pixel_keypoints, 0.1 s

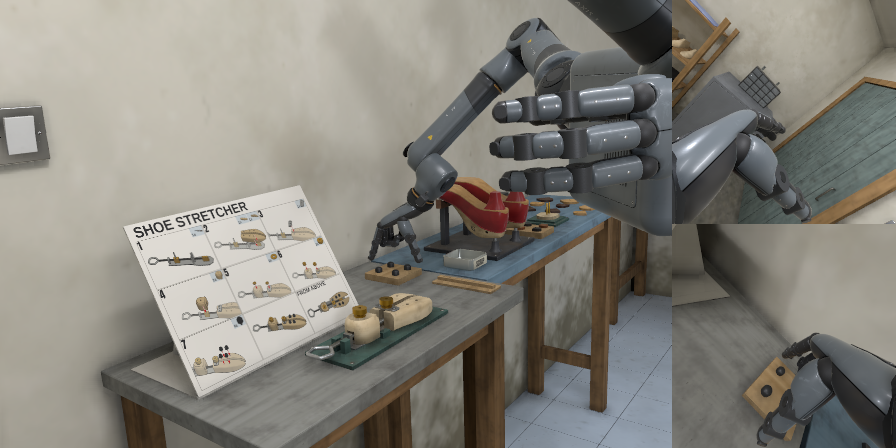R 141 75 1487, 5 97 22, -87 -6 48, 70, tips 17 -12 122, 29 104 124, 6 44 75, -13 41 67. L 146 -77 469, -88 1 47, 45 -23 86, 96, tips 17 13 122, 29 -106 123, 6 -107 125, -18 -107 121. Base. Camera 465, -6 -97 -22

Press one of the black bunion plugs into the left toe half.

R556473500574549502542544499t500504501i499495501m500500500r500500500 L868323500m500500500 B500500500
